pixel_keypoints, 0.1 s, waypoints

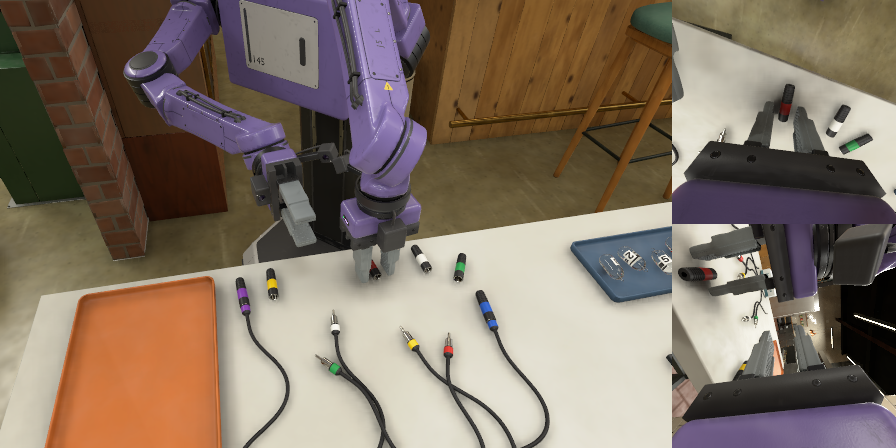R -44 3 640, 36 64 -68, 1 -73 -68, 32. L 57 63 683, -1 73 68, 93 -24 27, 30. Camera 524, 1 -74 -67

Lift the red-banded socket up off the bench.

R441427500468521501466480501 L545472507553559505522572504
